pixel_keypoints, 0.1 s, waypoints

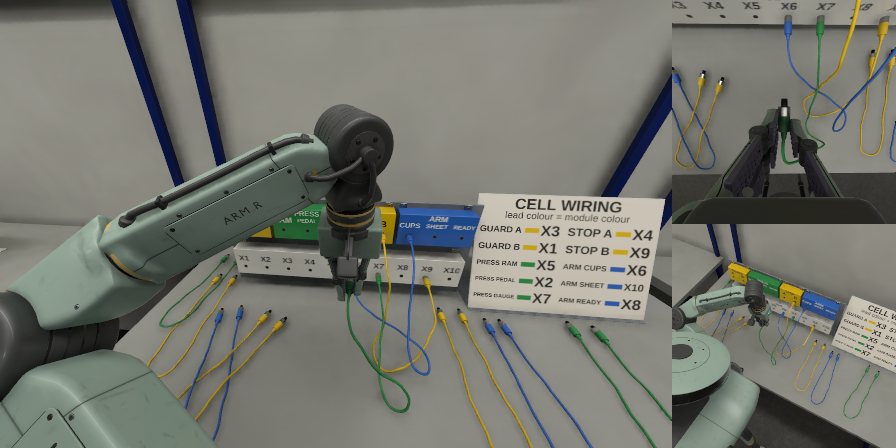R 24 107 392, 3 79 61, 99 4 -10, 14. Base. Camera 481, 0 -89 -46

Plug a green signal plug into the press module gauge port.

R493465735491535694500536697 B500500500
